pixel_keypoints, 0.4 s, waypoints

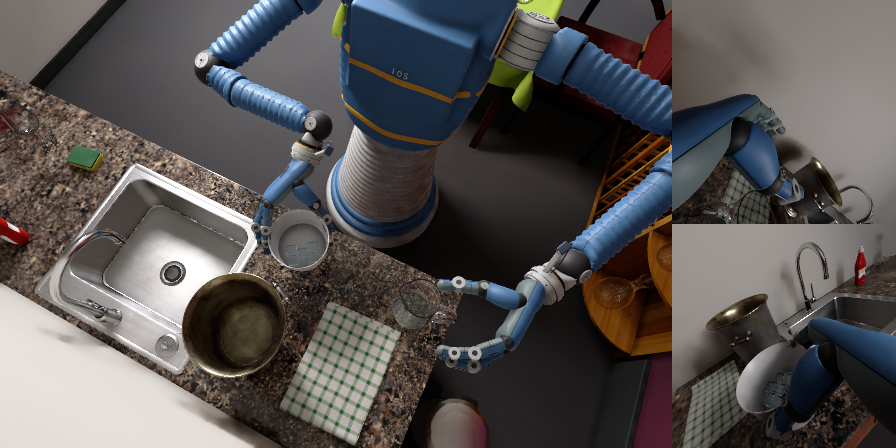R -109 36 1233, 26 91 33, -95 30 -6, 154, tips 25 -16 195, 36 167 198, 7 165 198, -22 167 193. L 247 209 965, -98 -4 18, 10 -92 37, 120, tips 27 -2 199, 37 -148 200, 7 -148 200, -22 -148 194. Camera 2220, 1 -37 -93

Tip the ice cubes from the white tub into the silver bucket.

R441435402484491391425509422t503521505i500484505m500496502r500497500 L666645500t500500500i500500500m500500500r500500500
